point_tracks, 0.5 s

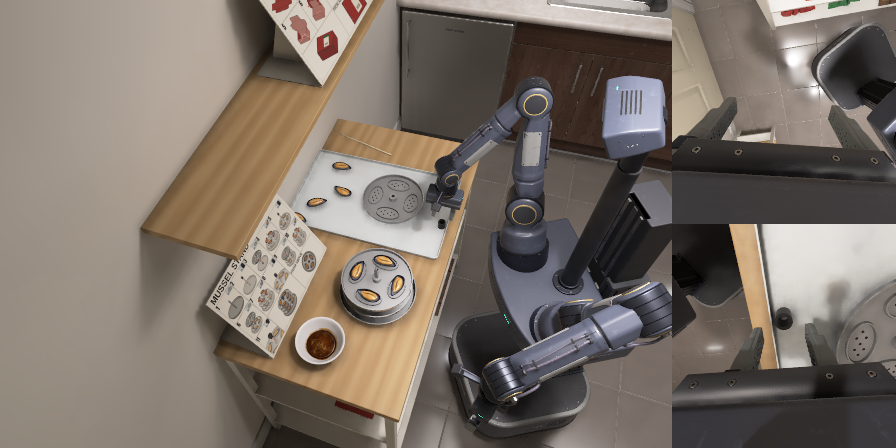R 357 -32 1746, 9 58 81, -93 -25 28, 49. L 354 444 1274, 2 54 84, 57 -70 43, 110. Base. Camera 1503, -10 -58 -81
0: (444.4, 190.9, 1.649)
1: (451.9, 215.8, 1.737)
2: (431.7, 210.9, 1.756)
10: (491.3, 391.6, 1.173)
11: (491.7, 382.8, 1.302)
12: (467.7, 428.0, 1.246)
base: (0.000, 0.000, 0.000)

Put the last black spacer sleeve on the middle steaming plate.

0: (444.6, 190.6, 1.650)
1: (452.4, 214.6, 1.740)
2: (431.6, 211.6, 1.755)
10: (491.4, 391.7, 1.173)
11: (491.8, 382.8, 1.302)
12: (467.8, 428.1, 1.245)
